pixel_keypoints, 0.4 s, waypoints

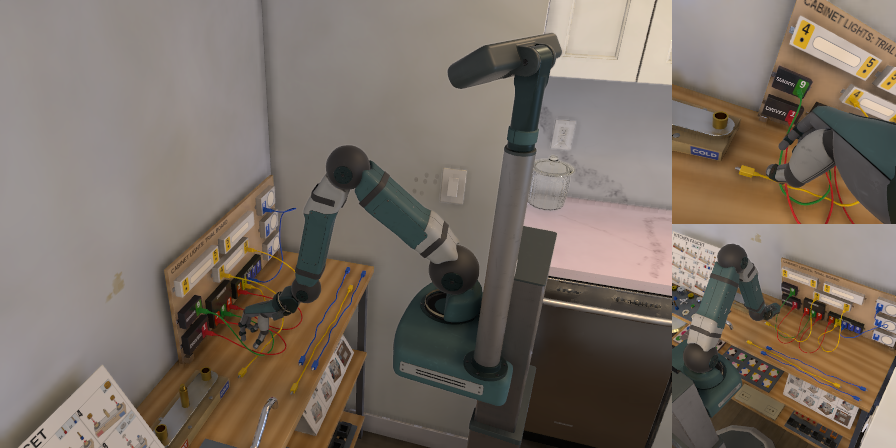R -232 315 1541, -28 93 25, -81 -37 46, 16, tips 15 26 124, 15 69 125, 6 44 74. Camera 1940, 0 -89 -47

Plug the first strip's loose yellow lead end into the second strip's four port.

R429646521414707505408700506t500501500i500500500m500500500
